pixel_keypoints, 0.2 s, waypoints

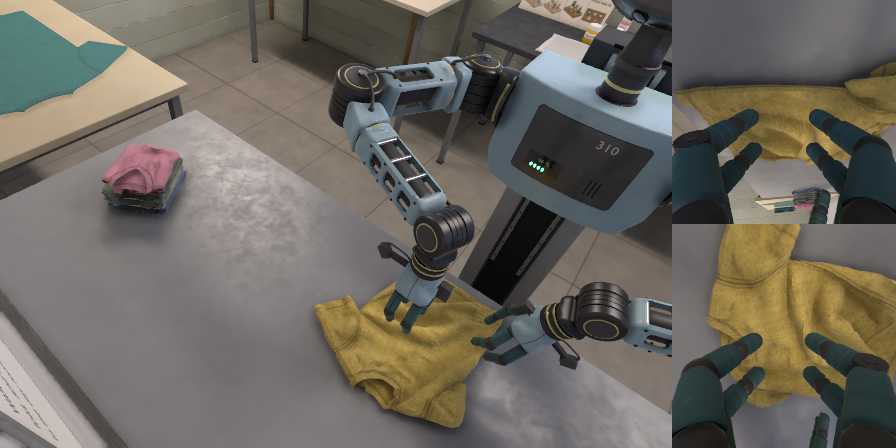R 133 165 774, -13 70 70, 62 -50 61, 38, tips 19 -27 131, 19 27 131, -19 27 131, -19 -27 131. L 298 220 802, -48 40 78, -62 49 -62, 45, tips 19 30 131, 19 -31 130, -19 -30 131, -19 30 131. Base. Camera 787, 9 -67 -74

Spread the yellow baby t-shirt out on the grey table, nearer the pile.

R589576495562652493578617499t500499500i500501500m500501500r500499500 L704644502647673513655656491t500493499i500510499m500510499r500490498 B500500500
